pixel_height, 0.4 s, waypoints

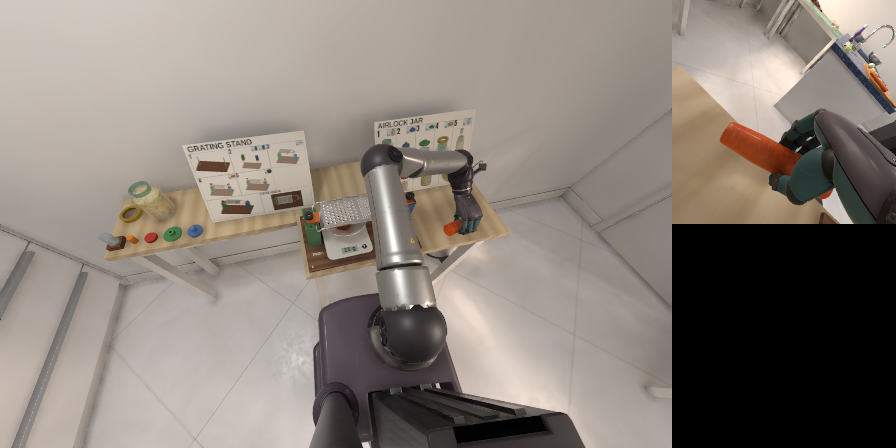R 463 705 445, 3 100 -9, 44 -9 -89, 29, tips 14 25 124, 20 69 125, 5 70 125, -13 72 122, -27 74 109. Base. Camera 778, 0 85 53, 100 0 0

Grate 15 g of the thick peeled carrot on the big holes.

R457228040513531490485t502542481i499475491m500486495r501494499l499499500 B500500500
